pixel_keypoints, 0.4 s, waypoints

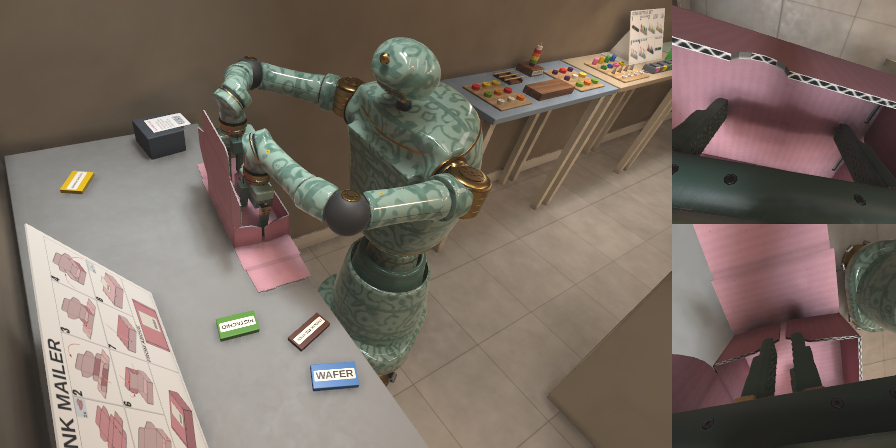R -281 -151 1162, -15 73 66, 88 -21 43, 17. L -220 -21 1117, -21 75 63, 51 63 -59, 110. Base. Camera 1636, 13 -73 -67

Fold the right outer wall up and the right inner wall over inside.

R396361503391420503404417503 L428408460427478480418457444 B500500500
